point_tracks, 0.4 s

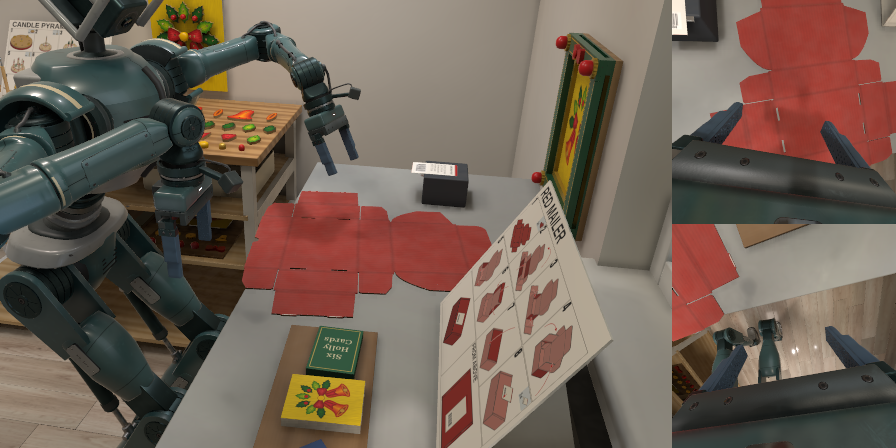R -230 42 936, -2 89 45, -17 44 -88, 110. L 15 -142 1347, 37 90 22, -42 37 -83, 110. Base. Camera 1408, 2 -89 -45
0: (182.3, 179.2, 0.882)
1: (204.8, 230.7, 0.993)
2: (172.9, 270.5, 0.879)
10: (321.6, 111.1, 1.321)
11: (329.3, 169.3, 1.293)
12: (352.8, 152.9, 1.401)
base: (0.000, 0.000, 0.000)

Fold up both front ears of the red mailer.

0: (182.3, 179.1, 0.882)
1: (204.8, 230.6, 0.993)
2: (172.9, 270.4, 0.879)
10: (307.0, 113.7, 1.350)
11: (307.5, 172.9, 1.339)
12: (316.7, 155.4, 1.457)
